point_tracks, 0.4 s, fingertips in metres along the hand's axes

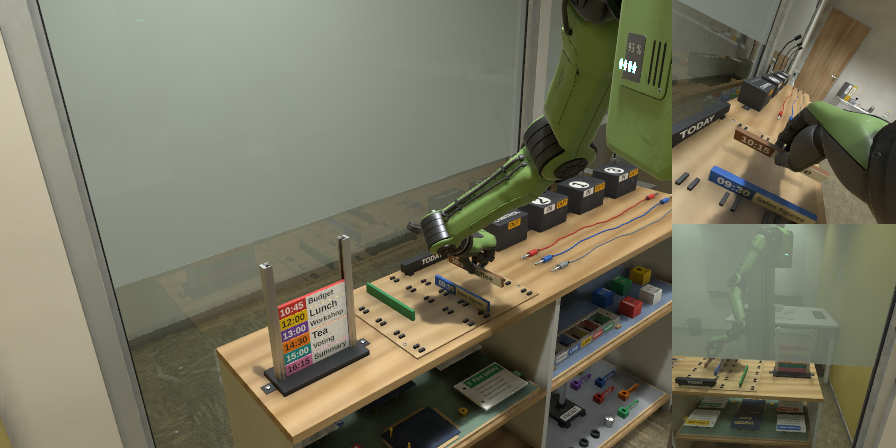R 310 94 1285, 20 72 66, 76 -54 36, 3, tips 15 38 125, 24 56 125, 6 56 126, -10 40 59. Base. Camera 698, -7 -91 -41
0: (471.2, 226.7, 1.206)
1: (469.7, 268.0, 1.281)
2: (476.6, 262.2, 1.290)
3 thumb: (0.015, 0.038, 0.125)
4 index: (0.024, 0.056, 0.125)
5 middle: (0.006, 0.056, 0.126)
6 ring: (-0.010, 0.040, 0.059)
base: (0.000, 0.000, 0.000)

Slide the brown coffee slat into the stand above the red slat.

0: (470.7, 225.5, 1.205)
1: (470.0, 266.5, 1.281)
2: (475.9, 261.5, 1.288)
3 thumb: (0.016, 0.053, 0.119)
4 index: (0.022, 0.049, 0.123)
5 middle: (0.006, 0.049, 0.123)
6 ring: (-0.010, 0.042, 0.056)
